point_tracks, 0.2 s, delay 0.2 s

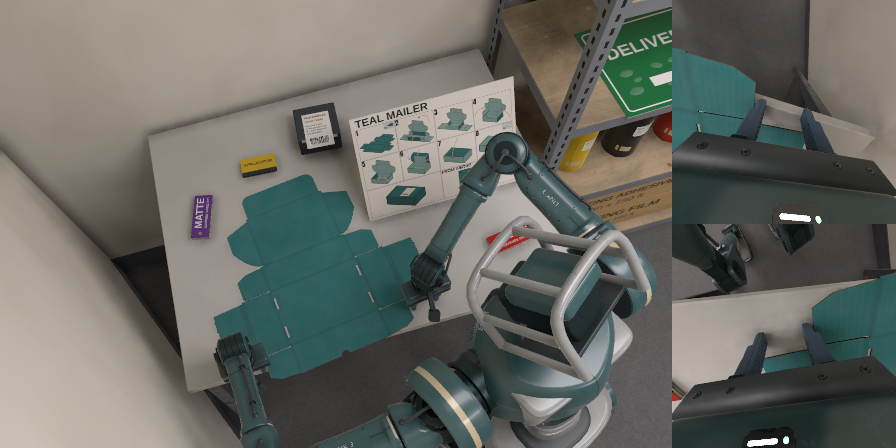R 220 191 1581, 9 44 89, -92 38 -9, 50. L -206 359 1534, 5 44 89, -93 35 -12, 49. Base. Camera 2324, -8 -45 -89
0: (424.9, 282.5, 1.473)
1: (435.8, 294.2, 1.584)
2: (410.3, 305.1, 1.577)
10: (240.6, 358.7, 1.427)
11: (236.4, 376.6, 1.530)
12: (263.4, 365.8, 1.538)
base: (0.000, 0.000, 0.000)

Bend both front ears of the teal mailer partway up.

0: (422.6, 283.6, 1.475)
1: (434.2, 295.2, 1.585)
2: (408.5, 306.2, 1.579)
10: (243.0, 358.1, 1.430)
11: (238.6, 376.4, 1.533)
12: (265.7, 365.5, 1.541)
